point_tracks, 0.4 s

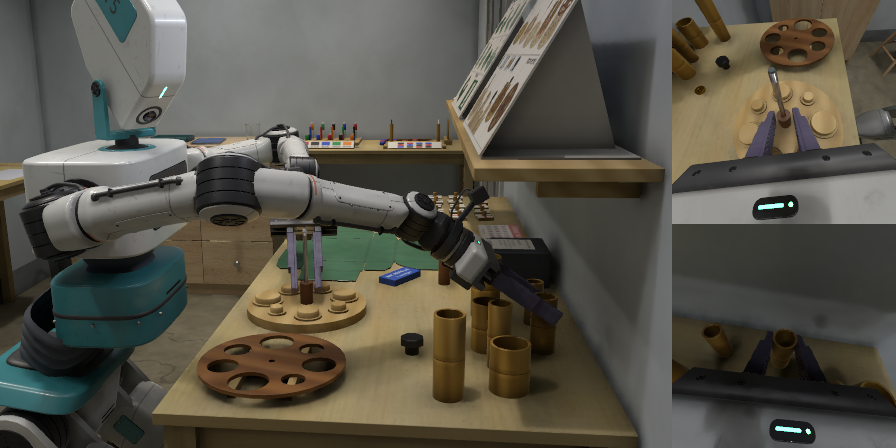R 331 133 1112, 83 56 5, -10 23 -97, 39. L -54 113 1309, 6 85 -53, -100 3 -7, 32. Base. Camera 458, -2 -97 -23
0: (484.9, 265.5, 1.107)
1: (544.4, 302.3, 1.141)
2: (551.4, 315.4, 1.084)
10: (302.9, 228.9, 1.373)
11: (291.2, 285.1, 1.307)
12: (319.4, 284.1, 1.310)
base: (0.000, 0.000, 0.000)

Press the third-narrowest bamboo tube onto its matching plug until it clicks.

0: (484.9, 265.5, 1.107)
1: (545.1, 303.5, 1.135)
2: (550.6, 313.9, 1.090)
10: (305.5, 215.8, 1.390)
11: (295.1, 270.4, 1.324)
12: (322.9, 269.2, 1.328)
